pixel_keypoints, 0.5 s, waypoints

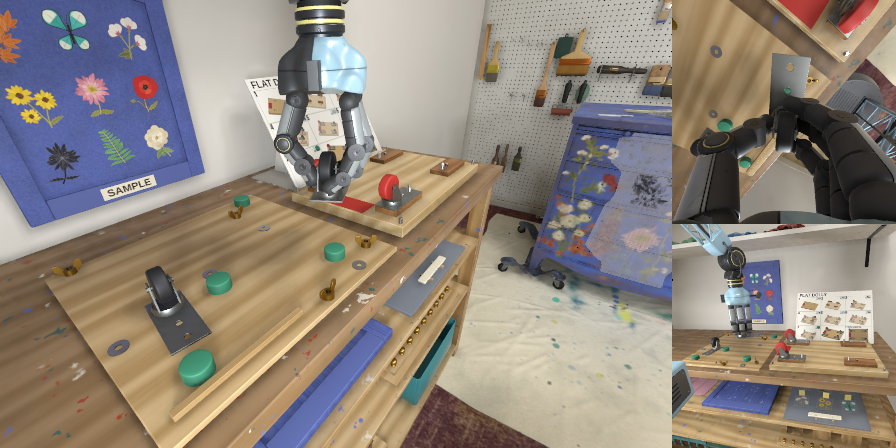R -12 -76 470, 3 87 48, 99 3 -13, 24, tips 0 -23 175, 30 6 177, 0 24 178, -30 8 177. Base. Camera 321, -4 -87 -48

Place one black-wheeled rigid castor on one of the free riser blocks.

R538277674530392638543388671t500519492i500495498m500486496r500492496 B500500500
